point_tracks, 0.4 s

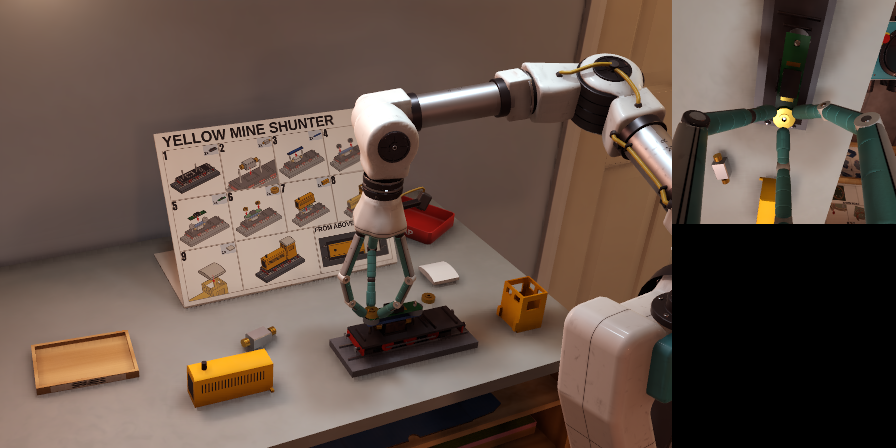R 57 131 1391, -5 88 48, 6 48 -87, 20, tips 0 -16 199, 14 9 199, -15 7 199. Camera 878, 5 -87 -48
0: (376.8, 240.3, 1.333)
1: (369.9, 299.4, 1.408)
2: (372.2, 313.7, 1.373)
3: (0.000, -0.016, 0.199)
4: (0.014, 0.009, 0.199)
5: (-0.015, 0.007, 0.199)

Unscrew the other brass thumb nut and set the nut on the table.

0: (376.2, 240.9, 1.333)
1: (364.9, 305.3, 1.394)
2: (376.6, 308.8, 1.387)
3: (0.000, -0.004, 0.195)
4: (0.002, -0.001, 0.194)
5: (-0.001, 0.001, 0.194)
